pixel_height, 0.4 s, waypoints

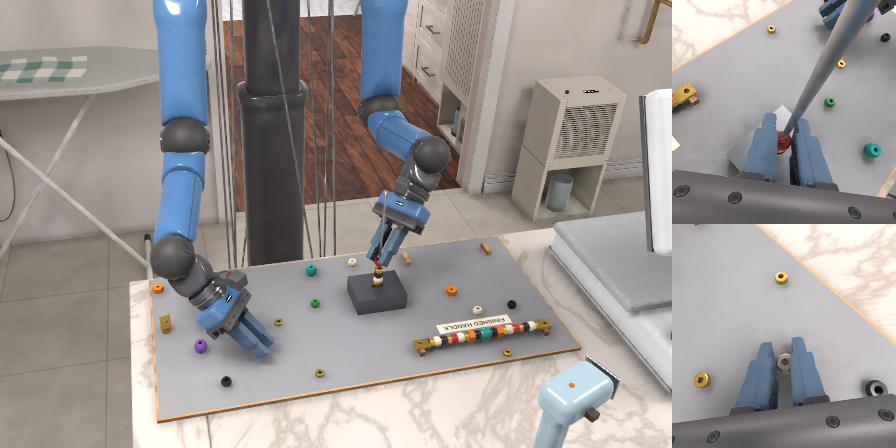R -101 882 894, 68 71 -20, -27 -1 -96, 18. L 111 805 1062, -43 71 -56, -79 0 61, 17. Base. Camera 921, 2 57 82, 100 -3 0

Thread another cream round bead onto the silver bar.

R281301112500500500495 L377259108500500500515 B500500500
